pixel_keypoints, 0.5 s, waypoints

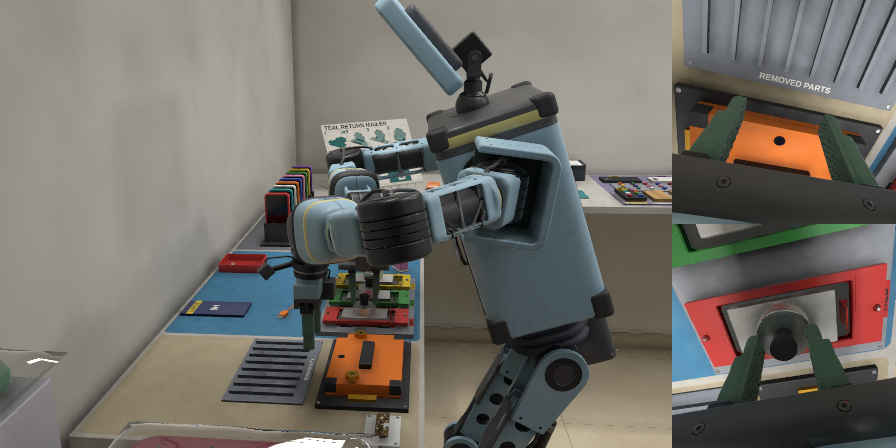R 63 165 1520, 1 96 26, 100 1 -9, 38. L -45 211 1304, 1 96 27, 12 -27 96, 66. Base. Camera 1486, -2 -96 -27

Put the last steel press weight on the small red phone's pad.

R526475485513554486540554485 L474574500 B500500500
